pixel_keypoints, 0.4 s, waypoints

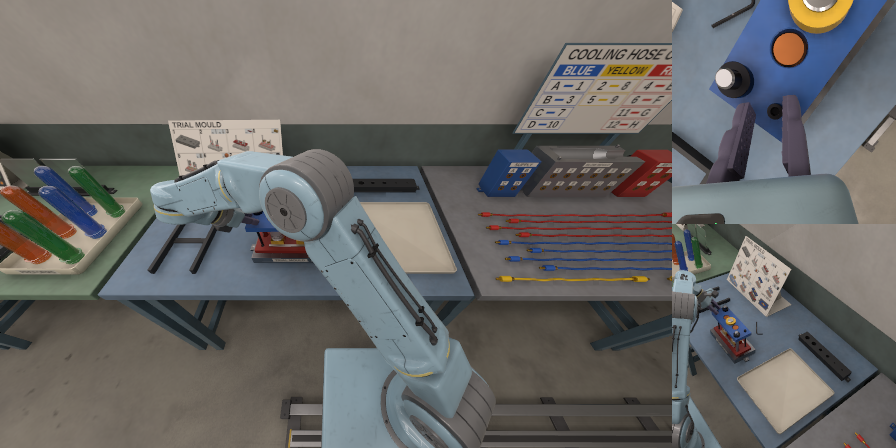R -231 -9 624, 46 19 87, 70 52 -48, 26. Base. Head 0 47. Camera 617, 0 -68 -73

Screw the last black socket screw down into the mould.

R391454507414488496420497506 B500500500 E499500
